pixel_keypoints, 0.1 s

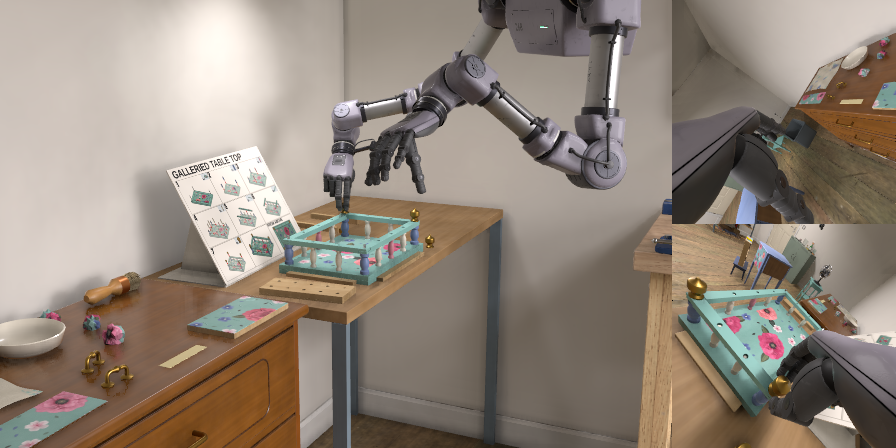R 24 -53 2380, 0 97 24, -17 23 -96, 28, tips 15 25 124, 22 68 125, 5 68 125, -11 40 66, -27 37 59. L 110 -73 1565, -3 99 -13, 77 11 63, 96, tips 15 12 123, 26 -105 124, 5 -106 125, -16 -106 122, -40 -102 103. Base. Camera 604, -1 -97 -23

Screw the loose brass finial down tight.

R507403499505467499510471499t500500500i500500500m500499500r500500500l500500499 L562340500583444500536431500 B500500500
